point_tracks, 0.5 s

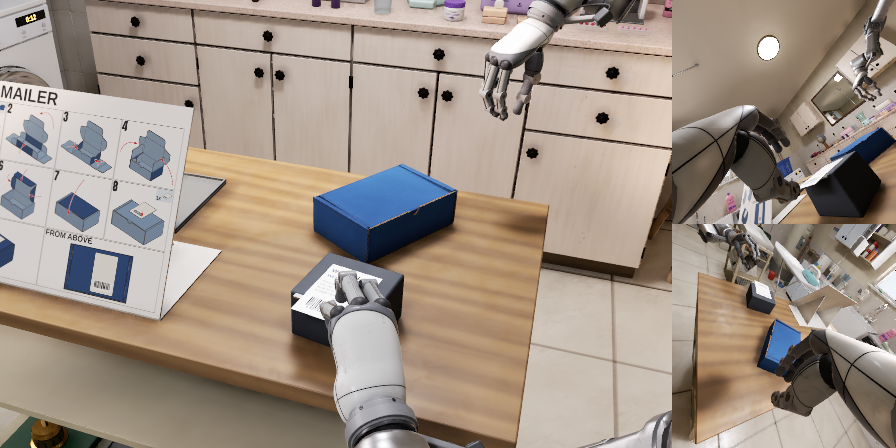R 300 -200 1171, -2 86 51, -89 22 -40, 22, tips 15 31 134, 26 69 135, 6 70 136, -11 43 72. L 20 109 750, -21 -6 98, 10 99 8, 52, tips 12 -13 134, 25 -81 135, 7 -81 135, -10 -44 71. Base. Camera 1410, 1 -86 -51
0: (519.1, 38.2, 1.109)
1: (517.9, 105.6, 1.179)
2: (498.7, 109.4, 1.162)
3: (0.015, 0.031, 0.134)
4: (0.026, 0.069, 0.135)
5: (0.006, 0.070, 0.136)
6: (-0.011, 0.043, 0.072)
10: (382.8, 347.4, 0.633)
11: (356.0, 353.5, 0.753)
12: (349.9, 289.7, 0.747)
13: (0.012, -0.013, 0.134)
14: (0.025, -0.081, 0.135)
15: (0.007, -0.081, 0.135)
16: (-0.010, -0.044, 0.071)
base: (0.000, 0.000, 0.000)

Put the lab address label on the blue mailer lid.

0: (519.3, 38.1, 1.109)
1: (518.0, 105.6, 1.179)
2: (498.8, 109.3, 1.162)
3: (0.015, 0.032, 0.134)
6: (-0.011, 0.044, 0.071)
10: (380.2, 360.6, 0.653)
11: (352.1, 355.0, 0.772)
12: (347.8, 313.5, 0.769)
13: (0.014, -0.030, 0.133)
14: (0.025, -0.069, 0.134)
15: (0.007, -0.070, 0.134)
16: (-0.010, -0.044, 0.070)
